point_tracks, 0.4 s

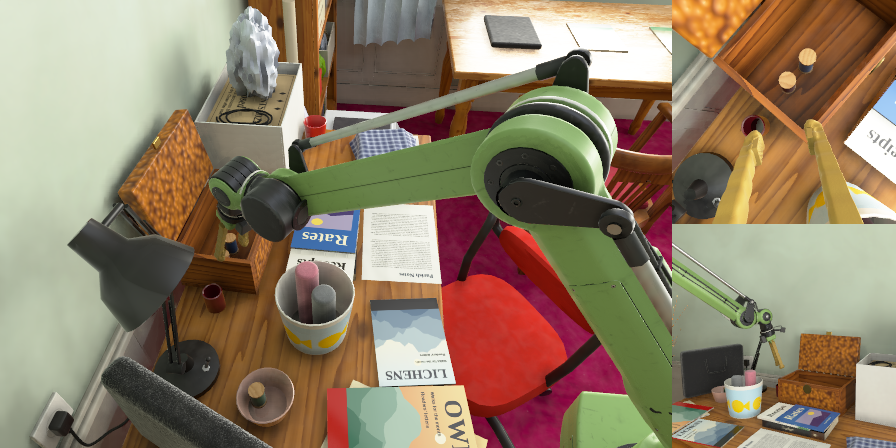R -237 52 1081, -22 50 84, 72 -50 48, 48. Camera 1006, 0 -70 -72
0: (232.9, 219.3, 0.980)
1: (218.3, 253.8, 1.065)
2: (242.9, 238.4, 1.097)

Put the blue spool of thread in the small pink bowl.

0: (221.9, 189.8, 1.046)
1: (210.1, 222.1, 1.136)
2: (235.7, 210.9, 1.163)
